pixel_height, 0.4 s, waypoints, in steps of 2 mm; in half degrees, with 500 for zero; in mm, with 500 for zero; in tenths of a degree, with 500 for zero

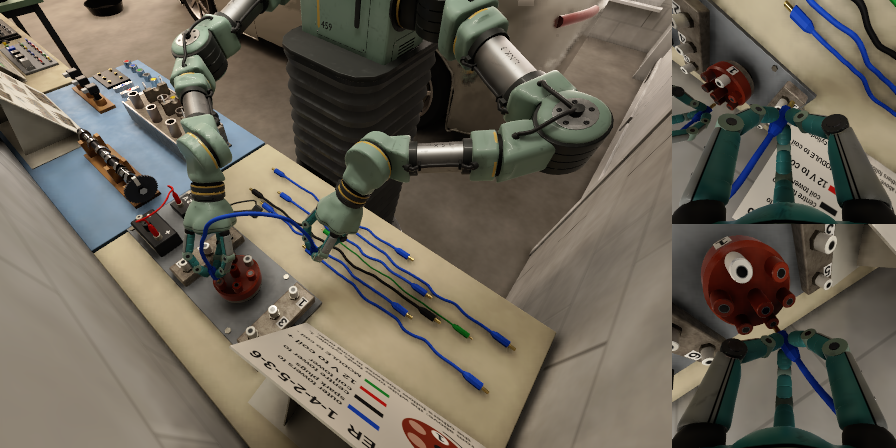R -237 574 312, -4 83 -56, -5 -56 -83, 10, tips 0 -9 145, 12 7 146, -13 8 146. L -30 569 357, -42 89 -20, 80 46 38, 11, tips 0 11 145, 13 -8 145, -12 -7 145. Base. Camera 1535, 1 80 60, 100 -2 0

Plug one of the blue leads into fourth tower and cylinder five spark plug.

R216270475502501499504t500515491i468489477m530488478 L316249483500500500501t500491495i468507479m533510476 B500500500
